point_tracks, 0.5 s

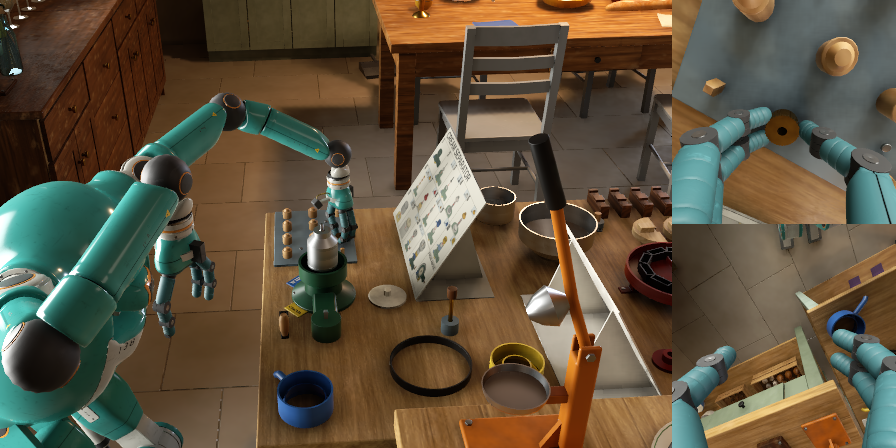R -240 135 1262, 2 85 52, 36 -49 79, 86, tips 0 -53 145, 12 51 147, -12 51 147. L 12 27 2113, 3 88 48, -55 -39 74, 24, tips 0 21 146, 12 -19 147, -12 -20 147. Base. Camera 1871, -2 -86 -51
0: (175.8, 244.5, 1.200)
1: (167.8, 327.1, 1.220)
2: (201.9, 288.8, 1.304)
3: (0.000, -0.053, 0.145)
4: (0.012, 0.051, 0.147)
5: (-0.012, 0.051, 0.147)
10: (338.0, 193.2, 2.055)
11: (334.9, 229.9, 2.129)
12: (343.9, 236.4, 2.096)
13: (0.000, 0.021, 0.146)
14: (0.012, -0.019, 0.147)
15: (-0.012, -0.020, 0.147)
base: (0.000, 0.000, 0.000)

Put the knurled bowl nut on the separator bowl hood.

0: (175.8, 244.5, 1.200)
1: (167.7, 327.2, 1.220)
2: (202.0, 288.7, 1.304)
3: (0.000, -0.052, 0.145)
4: (0.012, 0.052, 0.147)
10: (337.5, 187.6, 2.042)
11: (336.2, 225.9, 2.110)
12: (341.8, 229.9, 2.090)
13: (0.000, 0.010, 0.142)
14: (0.012, -0.012, 0.145)
15: (-0.012, -0.013, 0.144)
